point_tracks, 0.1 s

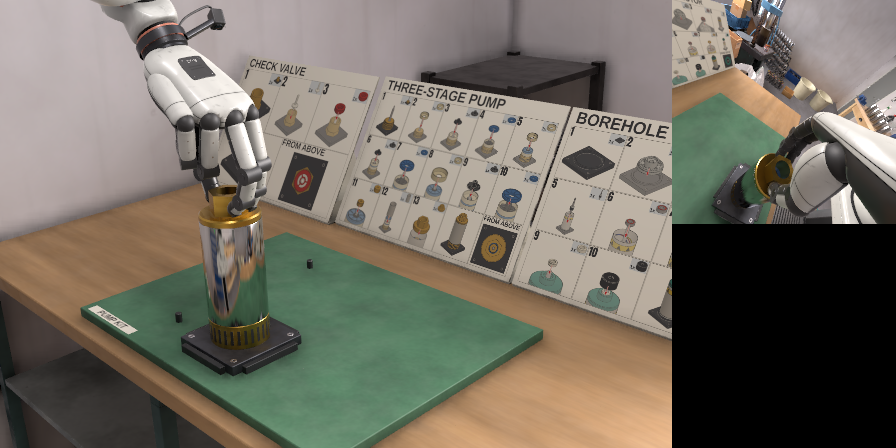R -141 -40 1098, 4 93 36, 68 24 -69, 42, tips 21 35 176, 34 97 178, 9 99 178, -14 61 79, -31 60 72. Base. Camera 594, -4 -93 -36
0: (217.8, 101.6, 1.054)
1: (212.5, 187.4, 1.119)
2: (240.7, 197.6, 1.076)
3: (0.021, 0.035, 0.176)
4: (0.034, 0.097, 0.178)
5: (0.009, 0.099, 0.178)
6: (-0.014, 0.061, 0.079)
7: (-0.031, 0.060, 0.072)
base: (0.000, 0.000, 0.000)

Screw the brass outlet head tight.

0: (219.4, 100.8, 1.057)
1: (223.0, 186.6, 1.120)
2: (231.5, 197.1, 1.078)
3: (0.025, 0.049, 0.173)
4: (0.033, 0.092, 0.177)
5: (0.009, 0.090, 0.176)
6: (-0.014, 0.062, 0.079)
7: (-0.030, 0.059, 0.073)
